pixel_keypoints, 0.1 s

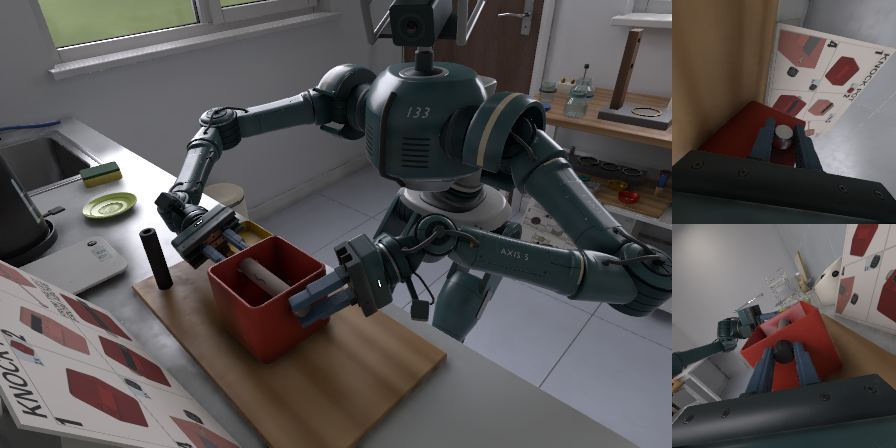R -156 55 718, 68 37 -63, -68 63 -37, 27. L -44 116 609, -88 46 -16, -25 -71 -66, 26. Base. Camera 512, -7 -84 -53

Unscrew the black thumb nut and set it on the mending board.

R366507499413543505392556494 L534544460460621506472632499 B500500500
